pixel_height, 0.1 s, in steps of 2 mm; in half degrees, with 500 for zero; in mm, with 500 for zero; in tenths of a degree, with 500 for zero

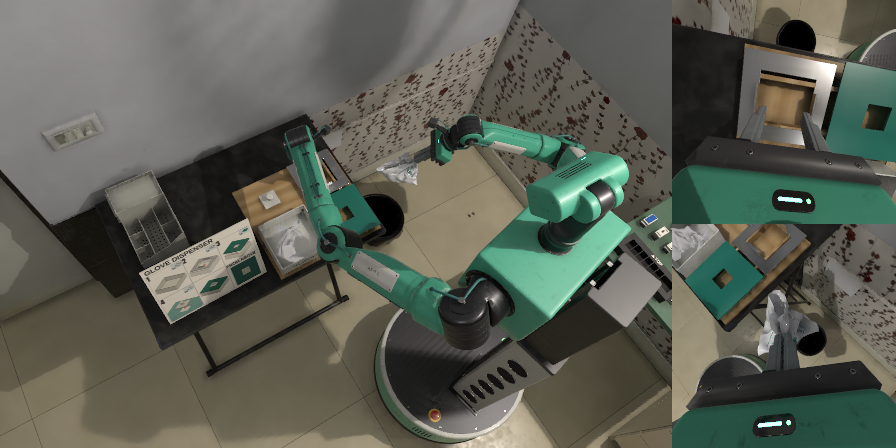R 364 1479 982, -58 82 3, 7 1 100, 2. L 28 1555 980, 24 96 14, 51 0 -86, 51. Base. Camera 2383, 6 89 44, 100 -6 0

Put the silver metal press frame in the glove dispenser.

R417157452500500500501 L314168407500500500507 B500500500
